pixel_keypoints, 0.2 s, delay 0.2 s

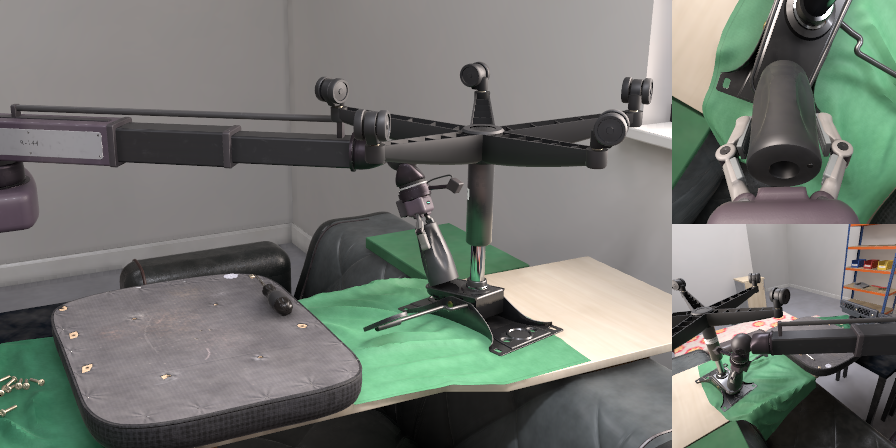R 197 41 1842, 31 95 -2, -46 13 -88, 53. Camera 729, -1 -95 -30

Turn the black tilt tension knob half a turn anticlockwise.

R576446500599525496588532503
